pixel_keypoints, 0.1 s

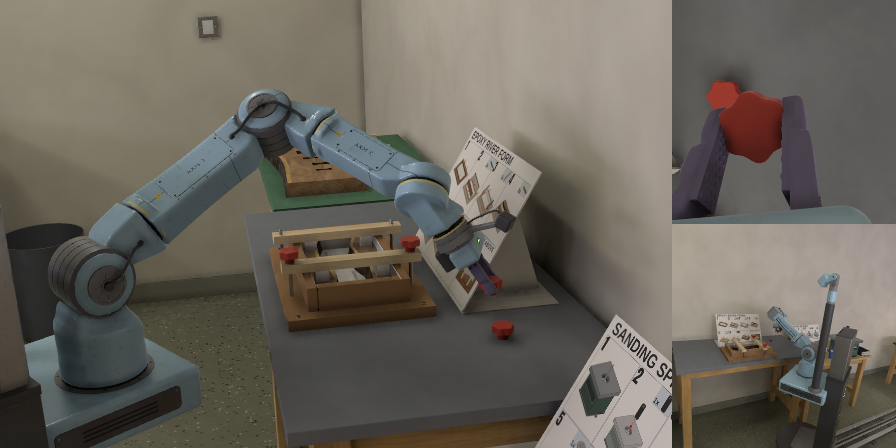R 253 103 1476, 58 80 12, -25 31 -92, 33. Base. Camera 693, -5 -95 -31

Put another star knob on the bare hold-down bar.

R587492522628572516628579536 B500500500
